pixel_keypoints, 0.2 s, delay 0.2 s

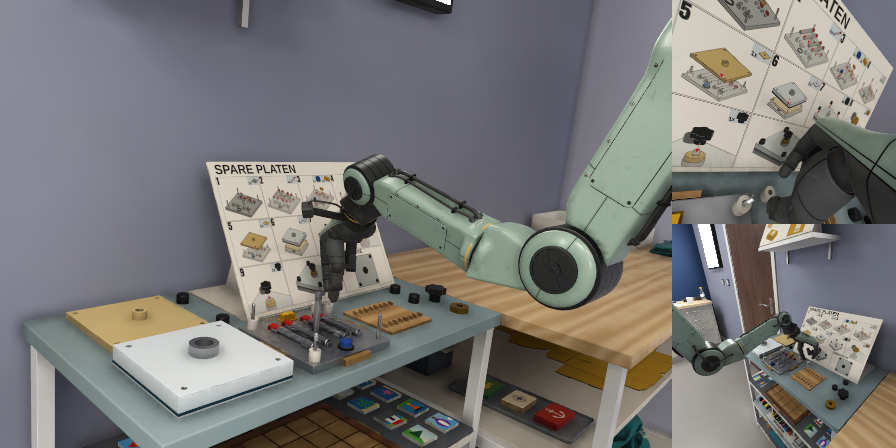R -9 121 1090, -10 97 23, -19 -24 95, 15, tips 19 32 149, 20 80 150, 8 52 89, -13 48 79. Base. Camera 377, 9 -98 -19

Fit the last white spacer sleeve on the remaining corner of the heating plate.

R500504500496599503492590498t500500500i500500500m500500500r500501500
